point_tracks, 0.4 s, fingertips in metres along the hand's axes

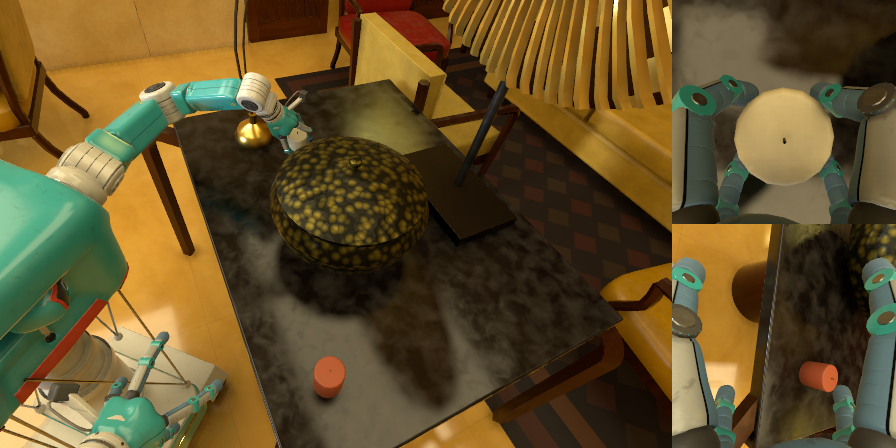R -245 234 544, 9 -18 98, 100 -1 -10, 126, tips 0 -73 123, 72 0 123, 0 72 123, -72 0 123. L -105 -241 1069, 42 33 85, 89 5 -46, 60, tips 0 33 122, 33 0 122, 0 -40 123, -40 0 123. Camera 782, 8 -63 -78
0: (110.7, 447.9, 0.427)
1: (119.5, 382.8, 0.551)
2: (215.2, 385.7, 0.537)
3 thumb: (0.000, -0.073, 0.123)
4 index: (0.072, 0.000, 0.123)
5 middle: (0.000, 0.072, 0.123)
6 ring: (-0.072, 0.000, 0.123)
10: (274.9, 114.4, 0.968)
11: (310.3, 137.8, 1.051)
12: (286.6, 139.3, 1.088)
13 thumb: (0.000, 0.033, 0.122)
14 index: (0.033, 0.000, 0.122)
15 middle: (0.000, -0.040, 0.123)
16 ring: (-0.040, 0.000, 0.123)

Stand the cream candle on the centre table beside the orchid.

10: (283.5, 129.4, 1.002)
11: (314.1, 149.1, 1.094)
12: (294.7, 151.4, 1.120)
13 thumb: (0.000, 0.030, 0.121)
14 index: (0.023, 0.001, 0.120)
15 middle: (-0.001, -0.025, 0.120)
16 ring: (-0.025, 0.001, 0.120)
